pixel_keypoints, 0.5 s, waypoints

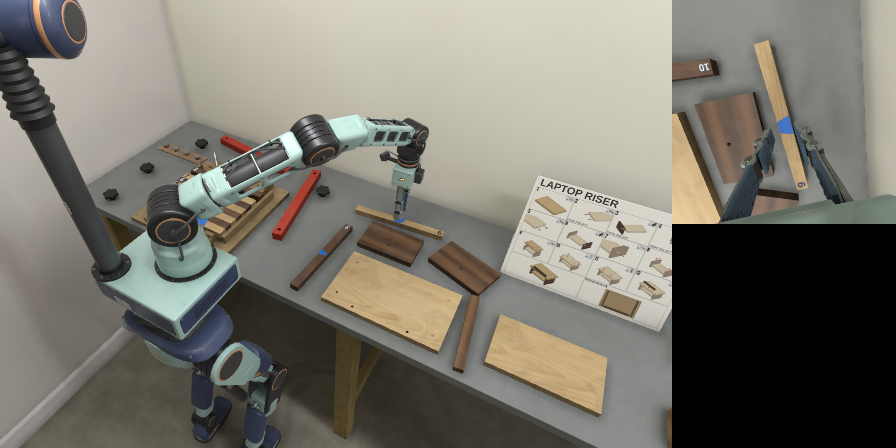R 207 -47 1404, -2 73 68, 42 -61 67, 36. Base. Camera 991, 2 -73 -68

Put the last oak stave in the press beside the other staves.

R566449523559499522565484522 B500500500
